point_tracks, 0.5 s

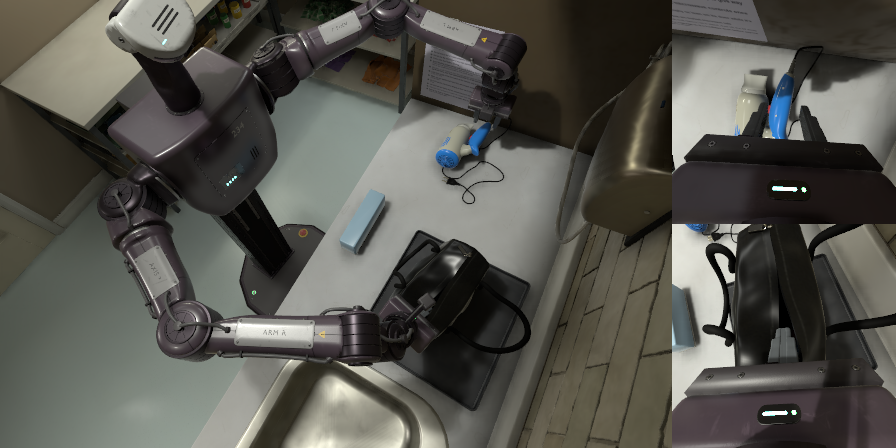R 201 194 830, 56 -8 83, 68 61 -40, 0. L 445 -305 1091, 23 26 94, 87 38 -32, 46. Base. Camera 1907, -12 -44 -89
0: (402.5, 325.7, 0.731)
1: (420.8, 306.1, 0.834)
2: (427.8, 312.3, 0.826)
10: (492.2, 96.2, 0.979)
11: (496.3, 123.2, 1.081)
12: (474.2, 116.7, 1.102)
base: (0.000, 0.000, 0.000)

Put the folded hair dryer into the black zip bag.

0: (402.1, 333.9, 0.743)
1: (422.0, 310.8, 0.843)
2: (428.9, 317.1, 0.835)
10: (492.1, 96.2, 0.978)
11: (496.2, 123.1, 1.081)
12: (474.1, 116.6, 1.101)
